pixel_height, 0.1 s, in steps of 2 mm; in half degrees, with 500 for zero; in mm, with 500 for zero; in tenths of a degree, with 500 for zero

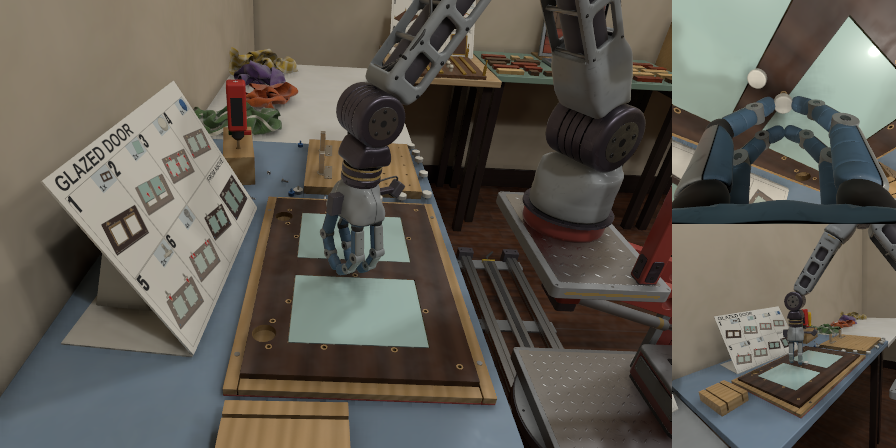R 46 480 657, -6 100 -3, 59 1 -81, 16, tips 19 -16 146, 18 16 147, -18 7 144, -18 -7 144. Base. Camera 1356, 3 53 85, 100 -5 0

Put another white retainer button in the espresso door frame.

R347265434500500500485t500508497i500489496m500497499r500503499 B500500500
